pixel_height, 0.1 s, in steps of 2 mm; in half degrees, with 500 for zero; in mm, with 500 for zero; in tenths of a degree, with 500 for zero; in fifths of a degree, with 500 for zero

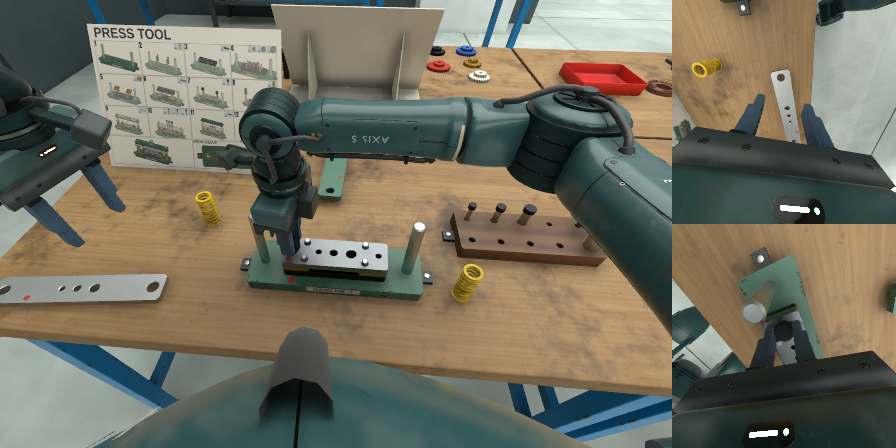R -72 394 319, -1 100 0, 24 0 97, 24. L -302 285 266, 0 100 0, -38 0 -92, 52. Base. Head -5 48. Camera 1326, 0 74 67, 100 0 0

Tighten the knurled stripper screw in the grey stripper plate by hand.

R291239466499557500476 L092218520 B500500500
